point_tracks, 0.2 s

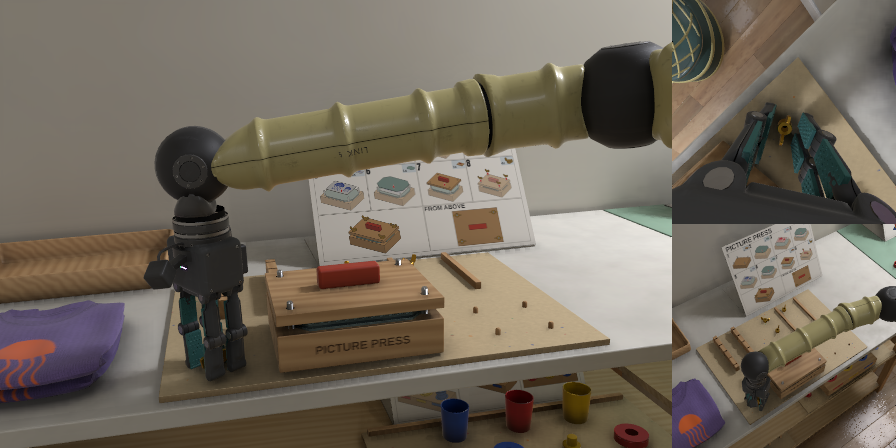R -147 157 776, 5 96 26, -68 -16 72, 32. Base. Camera 376, -4 -96 -26
0: (203.9, 258.2, 0.744)
1: (225.7, 359.2, 0.757)
2: (202.2, 346.0, 0.794)
base: (0.000, 0.000, 0.000)

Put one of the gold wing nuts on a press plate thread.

0: (203.2, 257.7, 0.745)
1: (217.6, 354.5, 0.769)
2: (208.4, 349.4, 0.783)
